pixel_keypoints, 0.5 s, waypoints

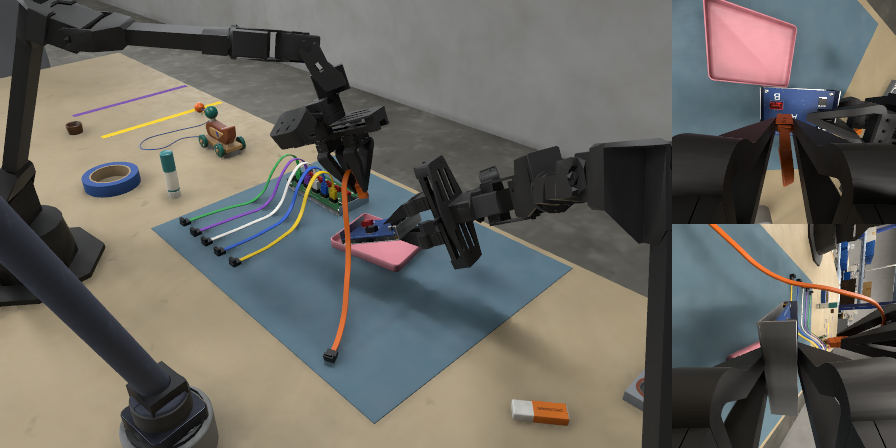R 85 3 821, -71 18 68, -40 -90 -18, 16. L 32 -56 832, 33 89 32, 78 -7 -62, 14. Camera 1350, -3 -84 -53

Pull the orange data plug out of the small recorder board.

R629477500561513499554489501 L493333502527447504515450496
